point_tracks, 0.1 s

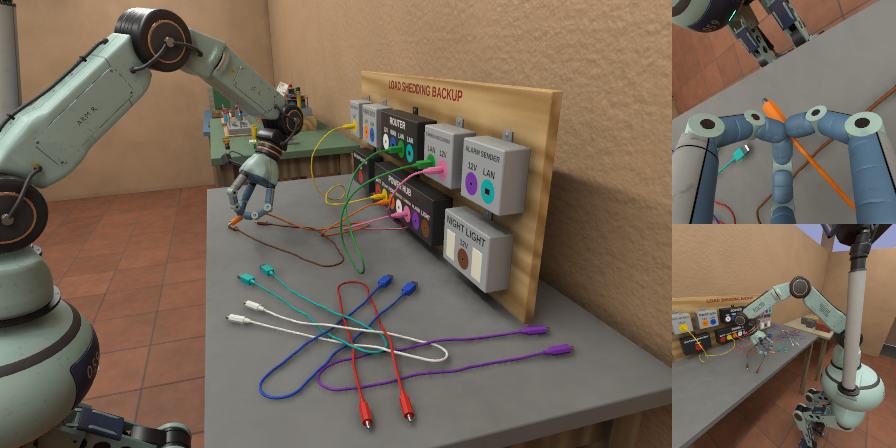R -217 -16 1054, -36 92 -14, 55 34 76, 2, tips 0 -6 130, 9 4 133, -9 4 133. Base. Camera 424, -4 -93 -35
0: (260.5, 168.6, 1.071)
1: (236.8, 214.4, 1.045)
2: (243.6, 217.7, 1.062)
3: (0.000, -0.006, 0.130)
4: (0.009, 0.004, 0.133)
5: (-0.009, 0.004, 0.133)
base: (0.000, 0.000, 0.000)

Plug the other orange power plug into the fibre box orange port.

0: (262.0, 159.8, 1.089)
1: (246.1, 206.6, 1.056)
2: (251.3, 209.3, 1.073)
3: (0.000, -0.003, 0.128)
4: (-0.002, -0.001, 0.125)
5: (0.002, -0.001, 0.125)
